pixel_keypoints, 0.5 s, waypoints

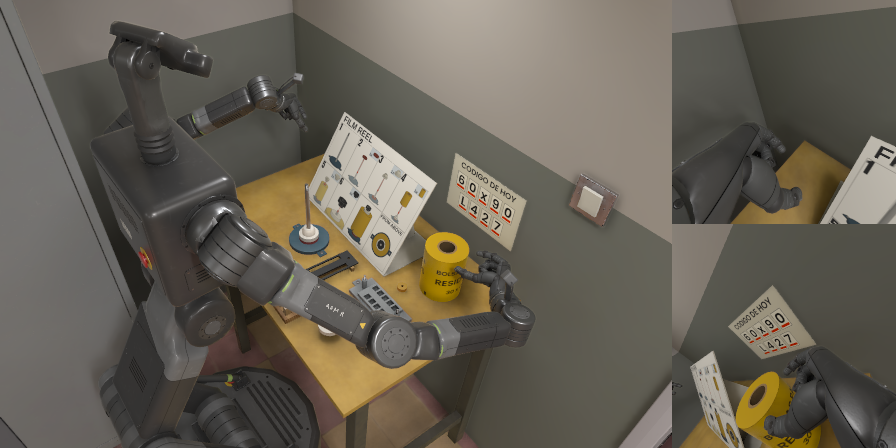R 329 93 1289, -63 -31 72, 76 -44 48, 44, tips 15 6 124, 15 87 125, 6 43 74, -10 40 66, -21 39 59. L -99 -317 1638, 50 61 61, 8 67 -74, 36, tips 15 -12 125, 16 -83 125, 6 -44 74, -10 -40 66, -22 -39 60. Base. Camera 1097, 0 -74 -67

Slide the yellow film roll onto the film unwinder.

R673584504625565505639548502t500499500i500500500m500500500l500500499 L446302500t500500500i500500500m500500500r500500500l500500500 B500500500
